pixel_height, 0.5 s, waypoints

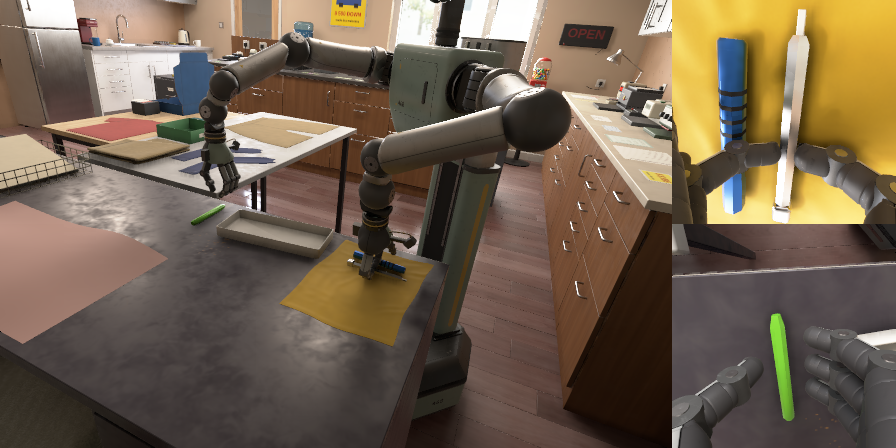R -320 451 1105, 2 100 1, 92 -1 -39, 32, tips 0 -25 145, 23 24 146, 0 24 146, -23 24 146. L 133 521 815, 10 98 20, -43 22 -88, 8, tips 0 16 129, 23 -88 141, 0 -10 131, -23 -82 143. Base. Camera 527, 3 44 90, 100 -8 0

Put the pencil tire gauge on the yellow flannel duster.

R218187076500500500501t500500500i500500500m500500500r500500500 L372269006500500500510t500506500i500500501m500493500r500497499 B500500500
